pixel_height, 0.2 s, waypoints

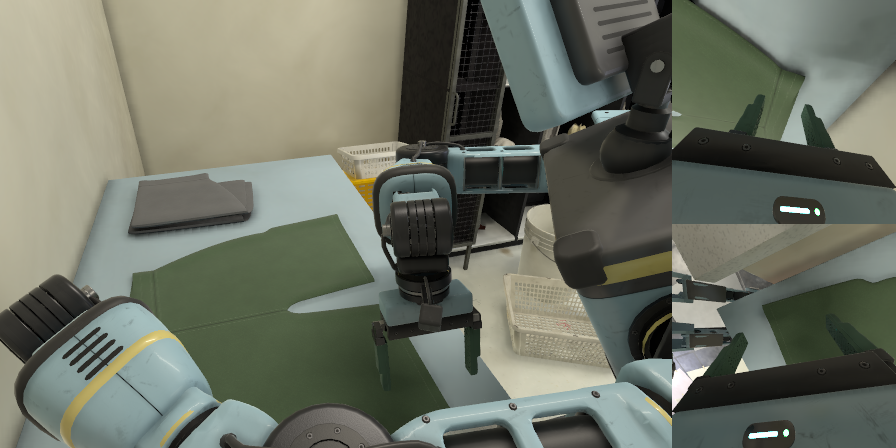R 124 485 413, 11 97 -23, -99 7 -15, 110. L -293 493 380, -9 94 33, -97 -1 -25, 52. Base. Camera 573, 0 52 86, 100 0 0

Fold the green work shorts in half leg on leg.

R435382082505492505500 L114396081 B500500500
